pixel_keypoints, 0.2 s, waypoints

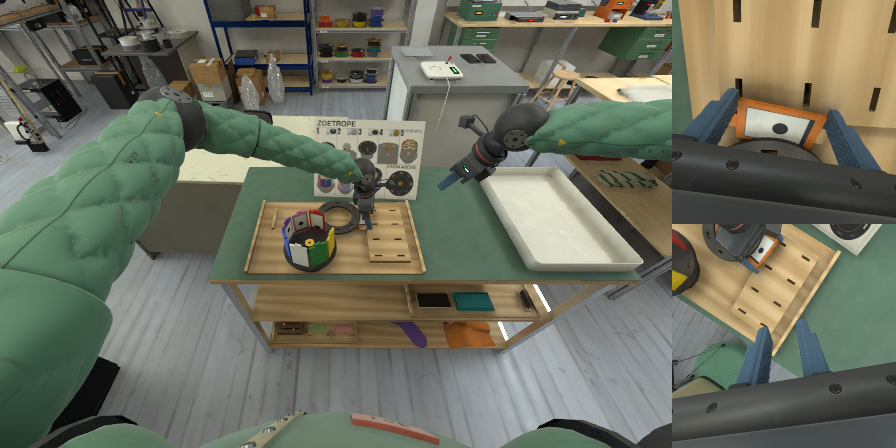R 290 -110 686, -30 36 88, 72 -52 46, 26. L 127 -29 962, 23 63 74, -16 78 -61, 89. Base. Head 0 48. Camera 744, 0 -66 -75

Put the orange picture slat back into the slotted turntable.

R645396500 L530452498534502501535472495 B500500500 E500500
